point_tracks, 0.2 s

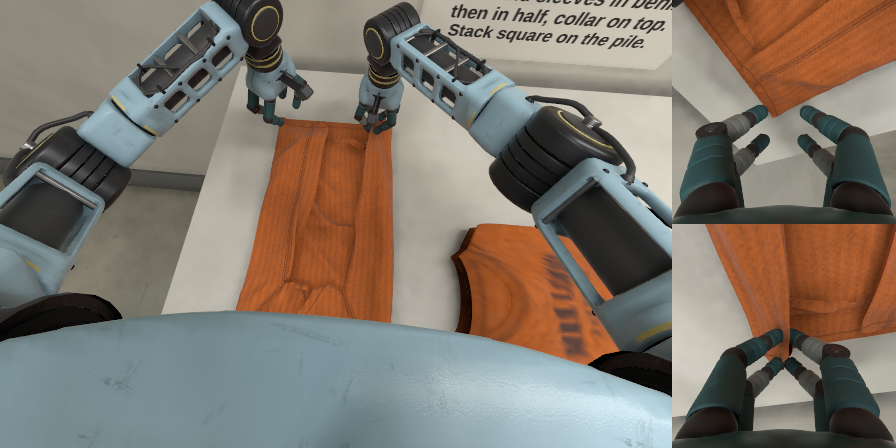R 88 -229 686, 1 29 96, -96 -25 9, 0, tips 19 -7 132, 19 8 132, -19 7 132, -19 -8 132. L -111 -236 618, 1 21 98, -62 77 -15, 32, tips 18 24 131, 19 -24 131, -19 -24 131, -19 24 131. Base. Head 6 66. Camera 1391, 0 -40 -91
0: (381.9, 80.8, 0.572)
1: (379.0, 121.3, 0.686)
2: (370.2, 119.3, 0.687)
3: (0.019, -0.007, 0.132)
4: (0.019, 0.008, 0.132)
5: (-0.019, 0.007, 0.132)
6: (-0.019, -0.008, 0.132)
10: (266.0, 62.9, 0.500)
11: (271.5, 115.0, 0.614)
12: (288.3, 96.6, 0.622)
13: (0.018, 0.024, 0.131)
14: (0.019, -0.024, 0.131)
15: (-0.019, -0.024, 0.131)
16: (-0.019, 0.024, 0.131)
base: (0.000, 0.000, 0.000)
head: (0.101, 1.151)

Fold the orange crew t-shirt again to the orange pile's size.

0: (382.0, 80.8, 0.572)
1: (379.0, 121.3, 0.686)
2: (370.3, 119.3, 0.687)
3: (0.019, 0.017, 0.117)
4: (0.019, -0.025, 0.110)
5: (-0.019, -0.025, 0.110)
6: (-0.019, 0.026, 0.110)
10: (266.0, 62.9, 0.501)
11: (271.5, 115.1, 0.614)
12: (288.4, 96.5, 0.622)
16: (-0.019, 0.024, 0.132)
head: (0.101, 1.150)
